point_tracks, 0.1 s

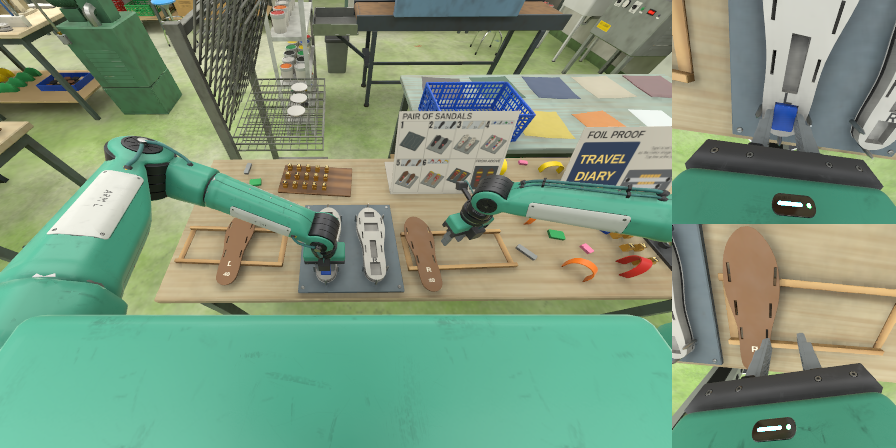R 356 47 688, 0 55 84, 96 -25 17, 38. L -31 133 696, 0 55 83, 100 -1 1, 31. Base. Head 0 57. Camera 1504, 0 -55 -84
0: (471.2, 215.9, 0.587)
1: (442.8, 240.7, 0.683)
2: (459.2, 235.8, 0.692)
10: (323.2, 248.2, 0.596)
11: (333.1, 265.8, 0.696)
12: (316.6, 265.9, 0.696)
base: (0.000, 0.000, 0.000)
head: (0.000, 0.991)

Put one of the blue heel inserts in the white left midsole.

0: (471.2, 215.9, 0.587)
1: (442.9, 240.7, 0.683)
2: (459.2, 235.8, 0.692)
10: (323.2, 248.3, 0.596)
11: (332.5, 265.8, 0.696)
12: (317.4, 266.0, 0.696)
